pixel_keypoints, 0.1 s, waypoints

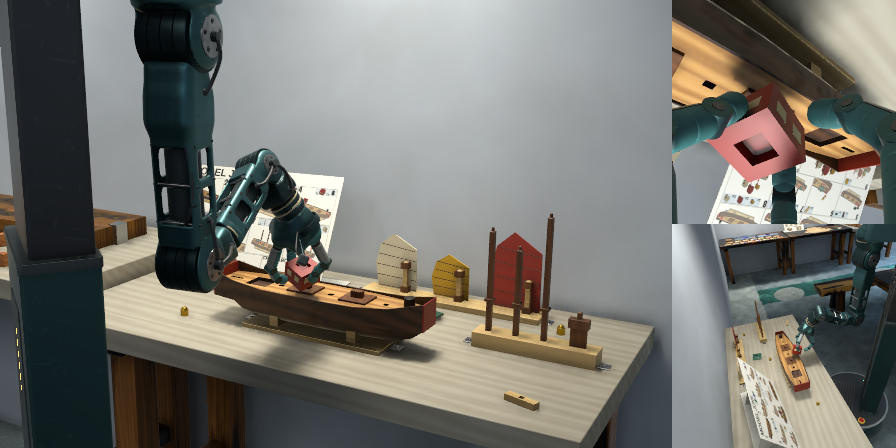R -80 92 1697, -4 73 68, -94 -25 22, 49, tips 0 -36 152, 23 14 150, -31 18 152. Base. Camera 1377, 0 -97 -24

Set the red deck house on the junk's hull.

R431479548446558538420555531t500507498i501500500m507495497 B500500500
